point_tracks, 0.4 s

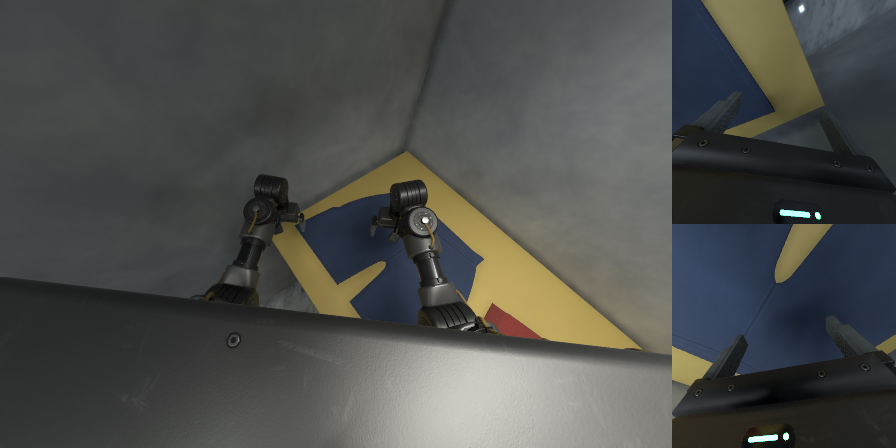R 180 31 785, 0 49 87, -99 -10 5, 110. L -173 8 832, 0 49 87, -99 -10 5, 110. Base. Camera 1623, 0 -49 -87
0: (398.9, 213.2, 0.680)
1: (410.6, 234.6, 0.781)
2: (370.4, 230.7, 0.788)
10: (277.5, 206.1, 0.728)
11: (266.3, 223.5, 0.836)
12: (303.4, 227.2, 0.829)
base: (0.000, 0.000, 0.000)

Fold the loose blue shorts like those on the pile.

0: (399.4, 213.5, 0.680)
1: (411.0, 234.9, 0.781)
2: (370.7, 231.0, 0.788)
10: (278.0, 206.0, 0.727)
11: (266.7, 223.4, 0.835)
12: (303.8, 227.0, 0.828)
base: (0.000, 0.000, 0.104)
